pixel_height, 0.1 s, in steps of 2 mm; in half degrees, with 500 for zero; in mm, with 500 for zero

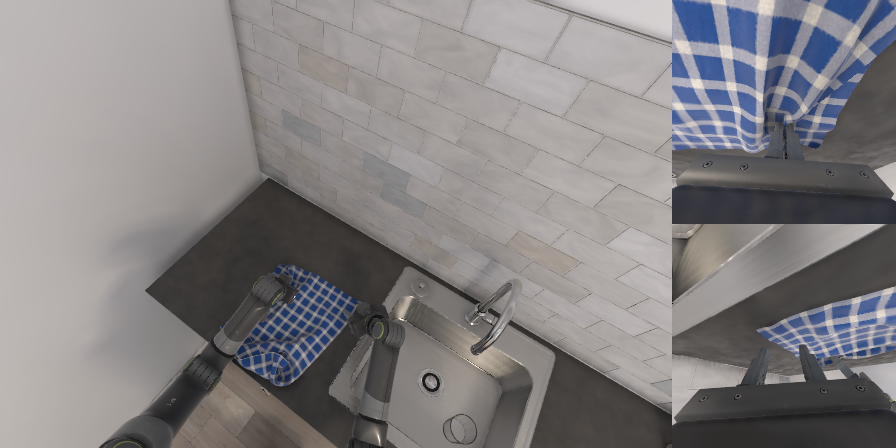R 113 1039 386, -35 73 58, -85 0 -52, 43. L -102 1075 470, 16 88 44, -87 -8 49, 2. Camera 1267, 5 83 56, 100 -6 0

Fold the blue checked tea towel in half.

R352308114 L284285098500500500499
